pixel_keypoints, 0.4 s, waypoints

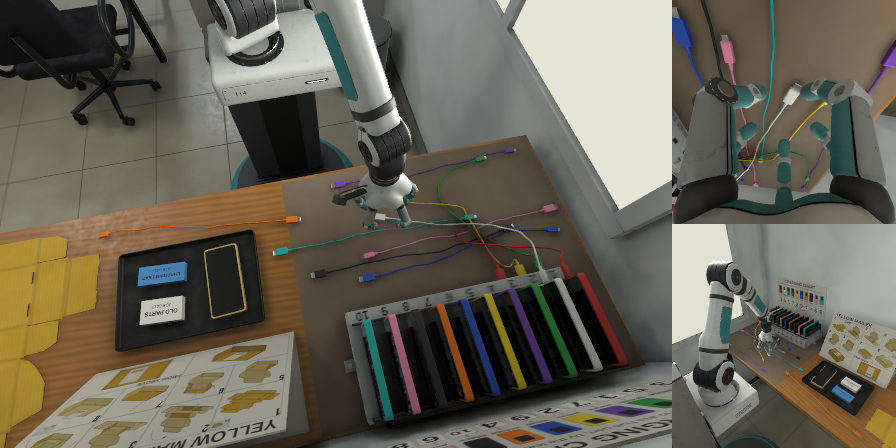R 113 -34 791, 13 41 90, 56 -78 27, 73, tips 0 -45 147, 43 -14 146, 26 36 147, -26 36 146, -43 -14 146. Base. Camera 1599, -2 -39 -92

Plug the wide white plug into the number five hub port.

R554448542545510535562458540t500500500i500500500m500500500r500500500l500500500 B500500500
